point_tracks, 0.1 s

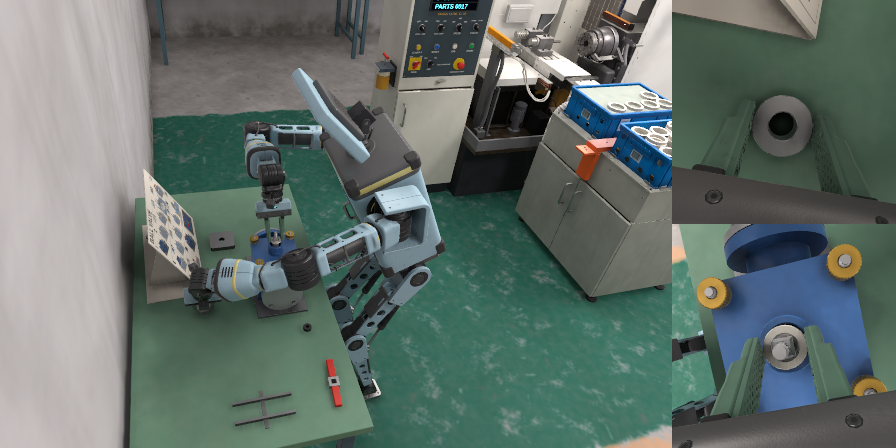R -200 42 1734, 4 96 27, -96 12 -25, 33. L -437 266 1731, -19 45 87, 96 -10 26, 45. Base. Camera 1357, 8 -77 -63
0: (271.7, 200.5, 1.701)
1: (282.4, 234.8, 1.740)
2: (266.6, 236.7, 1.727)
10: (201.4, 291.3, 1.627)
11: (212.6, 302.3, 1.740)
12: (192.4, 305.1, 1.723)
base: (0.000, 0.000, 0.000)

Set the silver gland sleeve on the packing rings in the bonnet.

0: (271.7, 203.3, 1.708)
1: (277.6, 238.1, 1.743)
2: (271.6, 238.8, 1.738)
10: (201.3, 291.3, 1.627)
11: (211.1, 302.5, 1.738)
12: (193.9, 304.8, 1.724)
